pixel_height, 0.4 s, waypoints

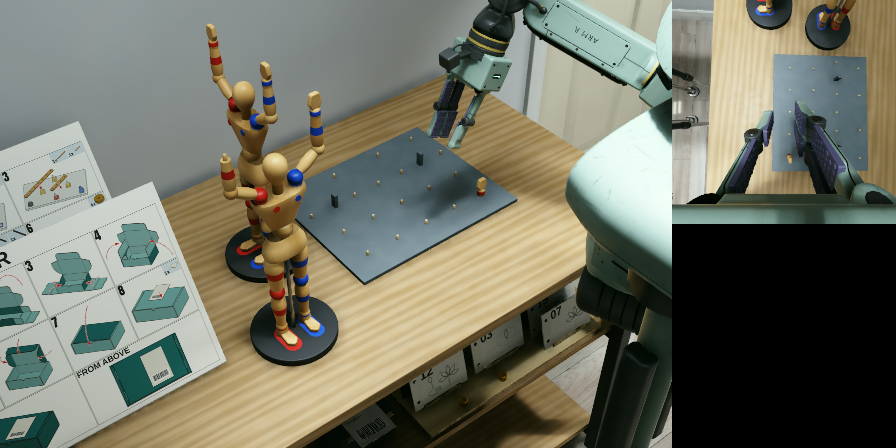R 142 847 1170, -36 91 -22, -58 -4 81, 27. Base. Camera 1058, -3 66 75, 100 5 0

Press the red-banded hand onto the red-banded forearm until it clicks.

R483157092495501499500
